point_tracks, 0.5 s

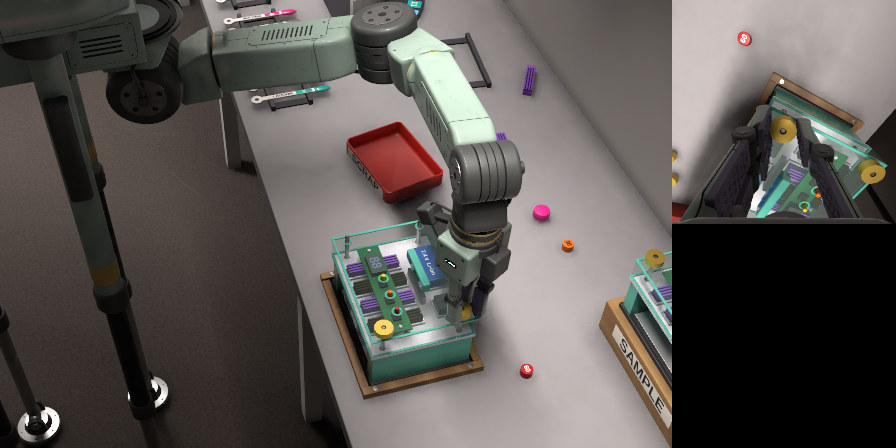R 169 108 1283, -1 68 73, -71 51 -48, 23. Base. Camera 1135, 0 -68 -73
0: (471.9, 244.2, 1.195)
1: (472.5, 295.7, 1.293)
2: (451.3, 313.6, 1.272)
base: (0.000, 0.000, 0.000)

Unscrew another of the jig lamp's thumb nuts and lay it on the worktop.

0: (472.7, 244.0, 1.195)
1: (460.5, 294.7, 1.294)
2: (465.1, 314.6, 1.271)
